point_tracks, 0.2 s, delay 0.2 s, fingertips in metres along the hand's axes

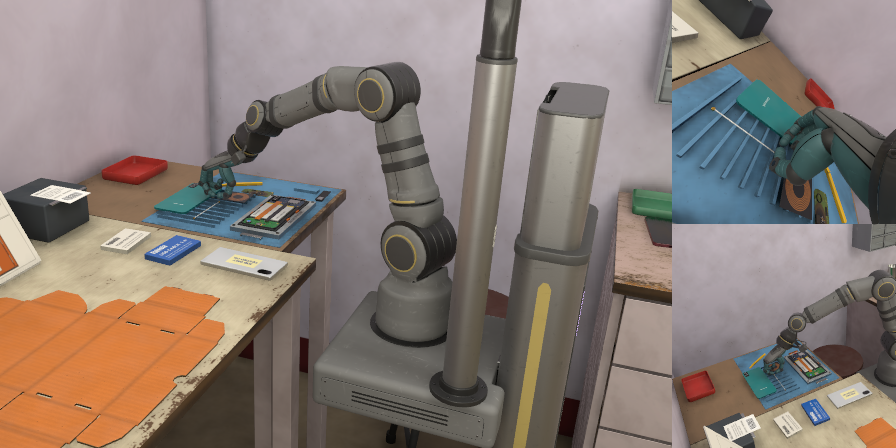R -248 -53 1551, -7 92 37, -87 -24 42, 0, tips 15 31 91, 16 48 92, 5 37 62. Base. Camera 581, 3 -92 -39
0: (216.6, 142.1, 1.506)
1: (219.7, 198.7, 1.547)
2: (212.0, 196.5, 1.556)
3 thumb: (0.015, 0.031, 0.091)
4 index: (0.016, 0.048, 0.092)
5 middle: (0.005, 0.037, 0.062)
base: (0.000, 0.000, 0.000)

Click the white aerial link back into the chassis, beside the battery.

0: (216.8, 148.1, 1.511)
1: (219.9, 204.4, 1.552)
2: (212.2, 202.2, 1.560)
3 thumb: (0.015, 0.030, 0.091)
